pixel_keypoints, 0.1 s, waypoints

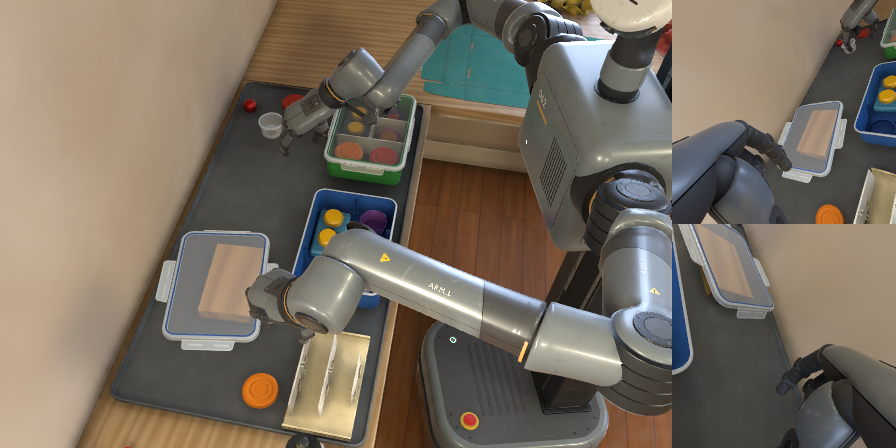R -76 -173 1436, -16 40 90, -91 29 -29, 37, tips 17 10 124, 27 83 125, 6 44 75, -13 40 66. L -74 141 993, 0 63 78, 69 56 -45, 37, tips 17 -10 123, 27 -82 125, 6 -44 74, -13 -40 67. Camera 1126, 0 -63 -78

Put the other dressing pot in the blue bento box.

R447286545456326543428335543t500494500i500505500m500500499r500500500 L445571500463661499436622501t500501500i500500500m500500500r500500500
